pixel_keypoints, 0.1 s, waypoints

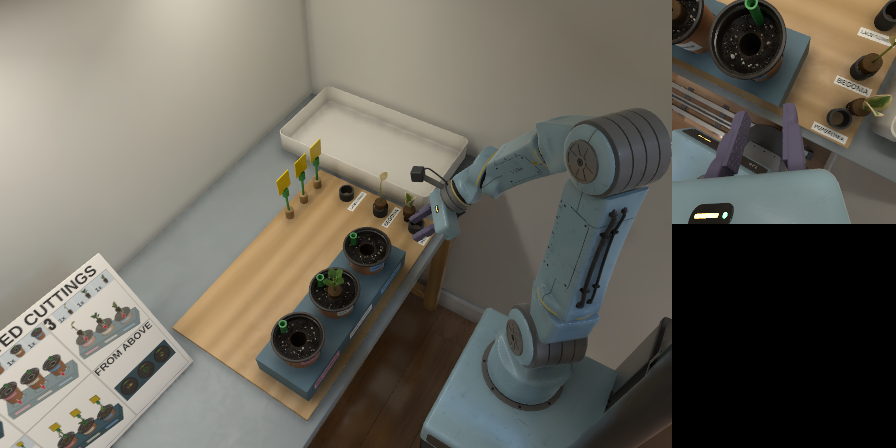R 171 -8 1090, -66 47 58, -2 -79 61, 37. Base. Camera 1797, -4 -62 -78

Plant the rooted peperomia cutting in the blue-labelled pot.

R633414576592467578591442572 B500499500
